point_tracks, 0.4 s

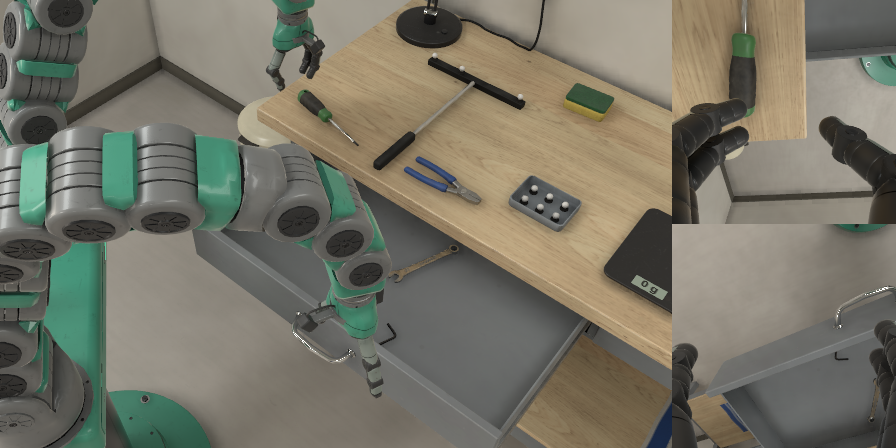R 22 189 1111, -2 66 75, -48 -66 58, 126, tips 0 -75 146, 12 74 147, -12 74 147. L -89 -311 1550, -3 63 77, -74 51 -45, 53, tips 0 35 146, 12 -35 146, -12 -34 146. Camera 1236, 2 -66 -75
0: (352.2, 302.0, 1.021)
1: (374.3, 386.1, 1.069)
2: (326.8, 312.7, 1.153)
3: (0.000, -0.075, 0.146)
4: (0.012, 0.074, 0.147)
5: (-0.012, 0.074, 0.147)
10: (292.0, 28.1, 1.458)
11: (279.6, 83.0, 1.534)
12: (305.8, 68.6, 1.567)
13: (0.000, 0.035, 0.146)
14: (0.012, -0.035, 0.146)
15: (-0.012, -0.034, 0.146)

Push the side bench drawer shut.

0: (328.1, 303.9, 1.108)
1: (356.7, 377.1, 1.162)
2: (299.8, 317.4, 1.235)
10: (279.3, 21.2, 1.434)
11: (268.0, 78.4, 1.508)
12: (295.0, 64.1, 1.541)
14: (0.012, -0.034, 0.146)
15: (-0.012, -0.035, 0.147)
